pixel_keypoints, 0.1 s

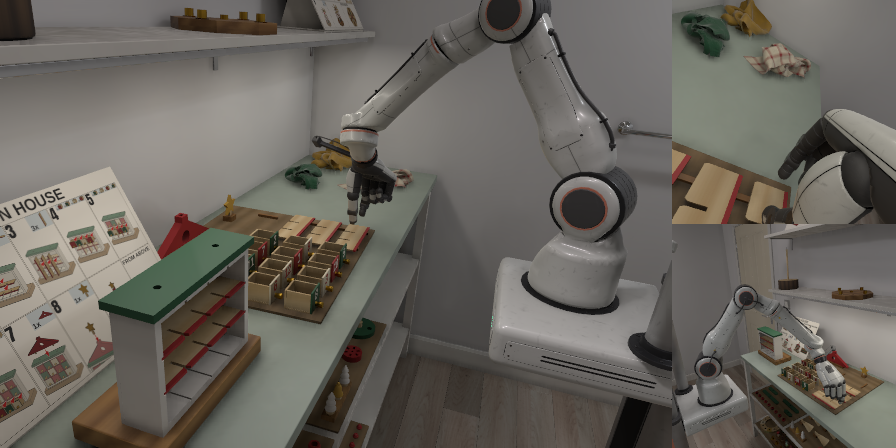R 61 -29 1406, -13 90 41, 45 -32 84, 23, tips 21 36 177, 22 98 178, 8 62 105, -14 57 93, -30 56 85. Base. Camera 1427, 7 -92 -38

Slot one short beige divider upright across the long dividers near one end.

R528432505517496505523489505t500500500i501500500m500500500r500501500l500500500 B500500500
